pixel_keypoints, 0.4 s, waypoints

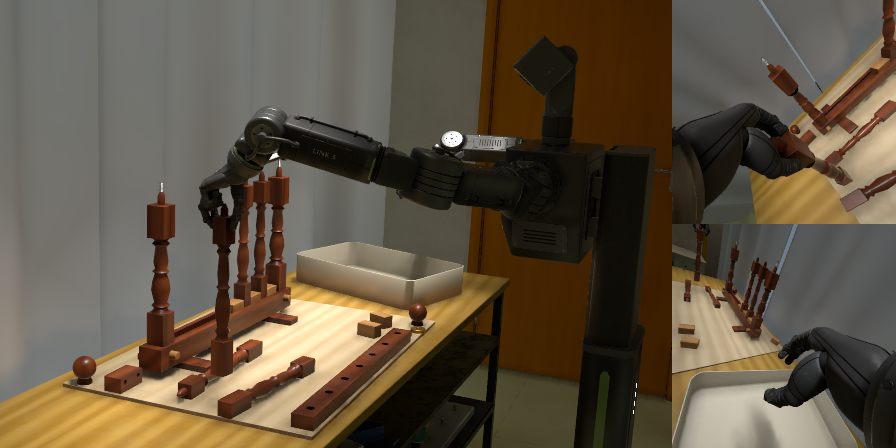R 211 -75 2475, -19 96 -19, -93 -24 -27, 45, tips 13 11 105, 20 68 106, 5 68 106, -8 34 56, -18 33 50. L -204 -2 1615, -5 98 19, 87 13 -47, 26, tips 13 -18 105, 20 -56 106, 5 -57 105, -9 -35 47, -18 -35 42. Base. Camera 658, 4 -98 -19

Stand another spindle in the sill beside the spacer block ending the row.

R582397500585462500564454500t500500500i500500500m500500500r500500499l500500500 L388375497394475499381472495t501486497i499508498m500505498r500500500l500500500
